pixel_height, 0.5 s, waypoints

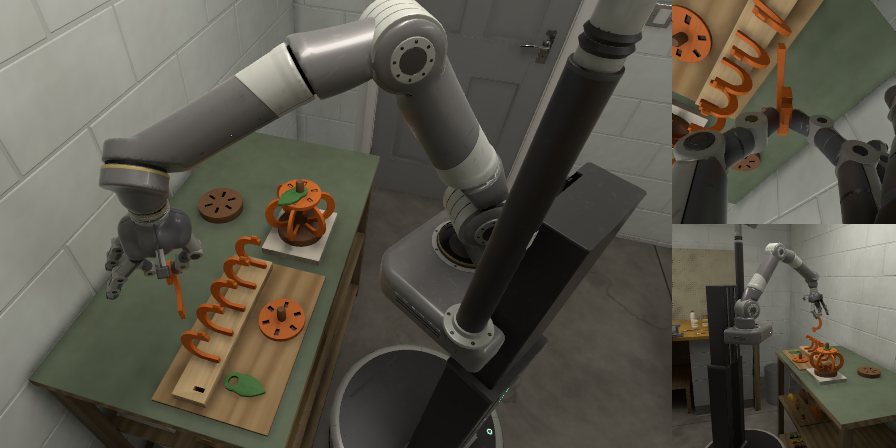R -294 667 516, -11 98 14, -94 -6 -32, 3, tips 0 -15 175, 30 99 175, 0 12 178, -30 99 175. Base. Camera 971, 3 72 69, 100 -4 0

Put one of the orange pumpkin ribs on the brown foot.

R176223304501610500497t500512494i500495502m500480490r500495502 B500500500
